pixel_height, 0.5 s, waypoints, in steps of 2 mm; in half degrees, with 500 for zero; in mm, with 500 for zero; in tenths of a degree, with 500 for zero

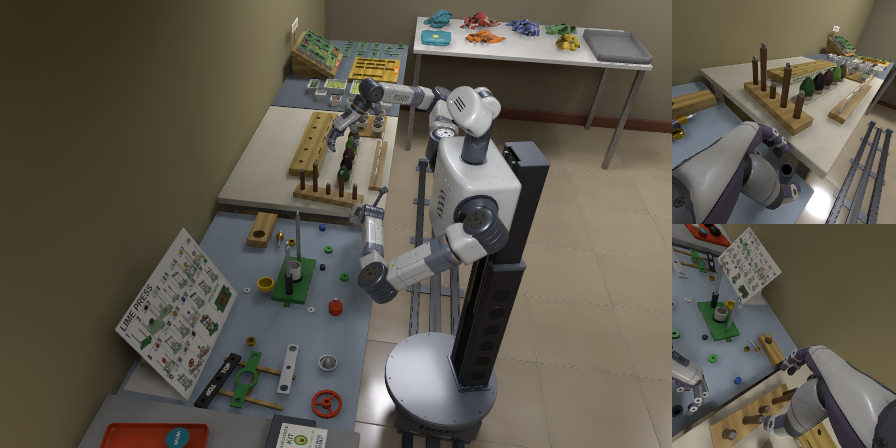R 46 986 1726, 0 100 0, -94 0 -35, 69, tips 15 5 124, 23 88 125, 7 89 125, -10 40 66, -21 39 59. L 148 1232 1628, 42 74 52, 78 0 -62, 45, tips 15 -17 124, 23 -77 126, 6 -77 125, -10 -41 66, -21 -39 60. Base. Camera 2088, 1 62 79, 100 -2 0

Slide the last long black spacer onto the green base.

R343145551499500500501t500500500m500500500r500500500l500500500 L368221415500500500484t500493500i500511500m500509500r500500500l500500500 B500500500
